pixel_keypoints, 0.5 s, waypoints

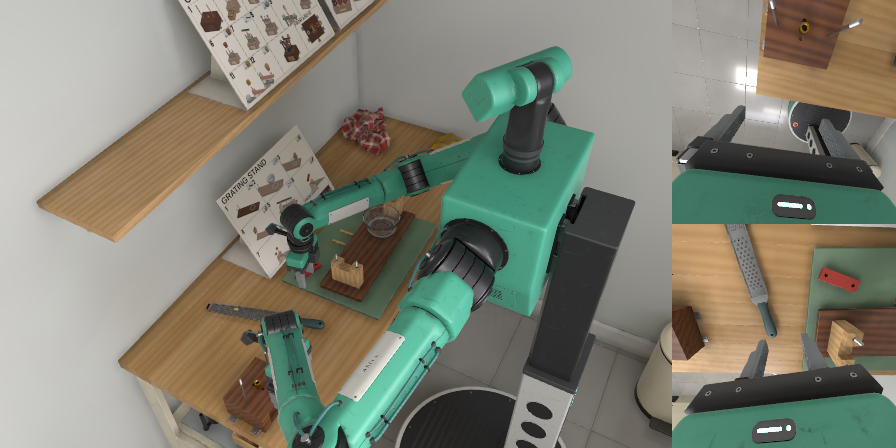R -83 143 1763, 7 72 69, 33 -67 67, 49. L -98 368 1475, 6 72 69, 50 -62 60, 110. Base. Camera 1483, -6 -72 -69

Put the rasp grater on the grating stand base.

R454588532455643530462615530 L450692500 B500500500
